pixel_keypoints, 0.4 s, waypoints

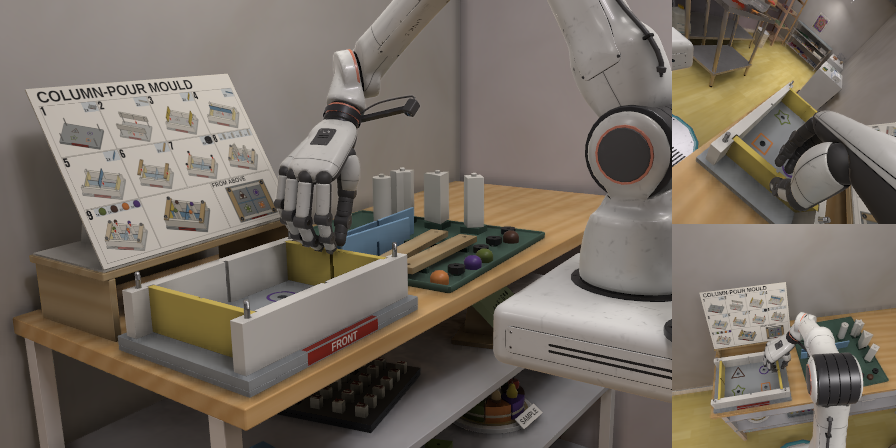R -5 23 1253, 5 97 25, -53 23 -82, 18, tips 22 47 177, 30 86 178, 5 86 178, -18 87 172, -39 89 155. Base. Camera 426, -4 -97 -23

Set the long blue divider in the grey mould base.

R497384519507485516495492522t500500500i500500500m500500500r500500500l500500500 B500500500
